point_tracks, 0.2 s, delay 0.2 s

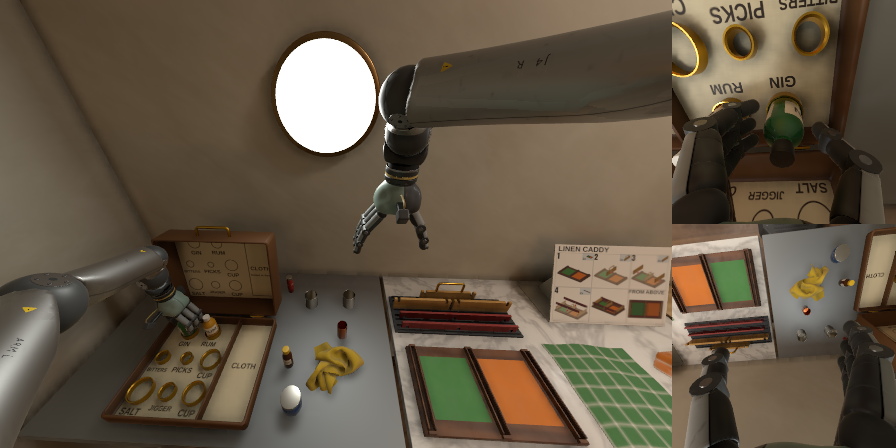R 122 41 503, 0 84 54, -100 -3 5, 126, tips 0 -75 145, 23 74 147, 0 74 147, -23 74 147. L -529 346 784, 3 83 55, -98 -9 19, 65, tips 0 42 145, 23 -36 146, 0 -40 147, -23 -37 146. Base. Head 3 33. Camera 786, 0 -84 -54
0: (397.1, 192.2, 0.438)
1: (422.2, 242.3, 0.500)
2: (356.5, 240.0, 0.507)
3: (0.000, -0.075, 0.145)
4: (0.023, 0.074, 0.147)
5: (0.000, 0.074, 0.147)
6: (-0.023, 0.074, 0.147)
10: (168.5, 299.9, 0.717)
11: (173.6, 319.8, 0.792)
12: (194.2, 324.0, 0.776)
13: (0.000, 0.042, 0.145)
14: (0.023, -0.036, 0.146)
15: (0.000, -0.040, 0.147)
16: (-0.023, -0.037, 0.146)
base: (0.000, 0.000, 0.000)
head: (0.058, 0.569)

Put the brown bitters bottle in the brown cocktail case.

0: (397.2, 192.2, 0.438)
1: (422.3, 242.3, 0.500)
2: (356.6, 239.9, 0.507)
10: (167.7, 298.1, 0.713)
11: (172.9, 318.3, 0.787)
12: (193.5, 322.5, 0.771)
13: (0.000, 0.041, 0.145)
14: (0.023, -0.041, 0.147)
15: (0.000, -0.041, 0.147)
16: (-0.023, -0.041, 0.147)
